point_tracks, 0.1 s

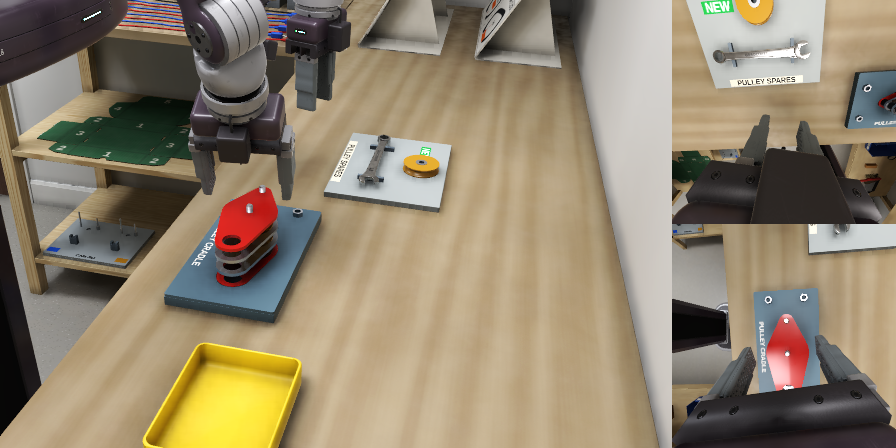R -105 -49 862, 0 64 77, 100 7 -6, 84. L -31 -189 1068, -5 85 52, -45 45 -77, 40. Base. Camera 517, 4 -85 -52
0: (236.4, 104.8, 0.770)
1: (204.0, 178.8, 0.865)
2: (290.0, 184.5, 0.859)
10: (316.7, 13.5, 1.005)
11: (304.0, 101.5, 1.044)
12: (323.2, 88.9, 1.091)
base: (0.000, 0.000, 0.000)

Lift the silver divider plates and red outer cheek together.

0: (232.3, 115.8, 0.755)
1: (205.8, 180.9, 0.860)
2: (290.1, 193.5, 0.845)
10: (316.7, 13.6, 1.005)
11: (304.0, 101.5, 1.044)
12: (323.3, 88.9, 1.091)
